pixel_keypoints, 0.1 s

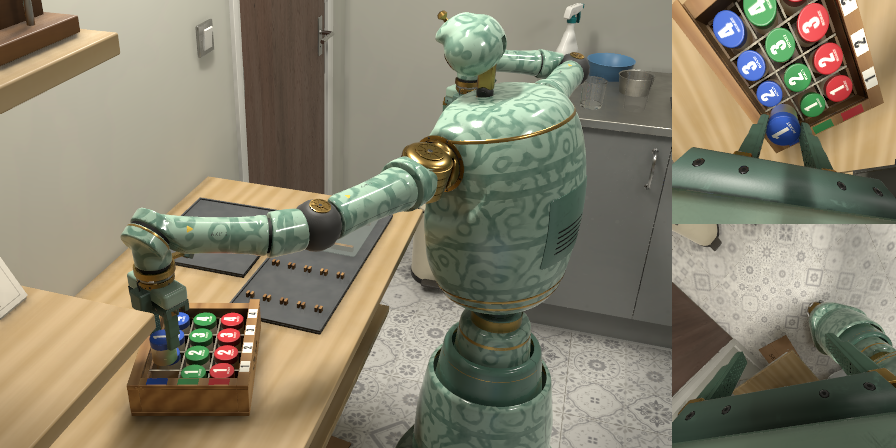R 360 -264 2204, -1 88 48, 72 34 -61, 110. L -305 198 1380, 0 87 50, 73 34 -59, 43. Base. Camera 1820, 1 -88 -48

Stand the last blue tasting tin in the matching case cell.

R629299500 L317586492334681493317662490 B500500500
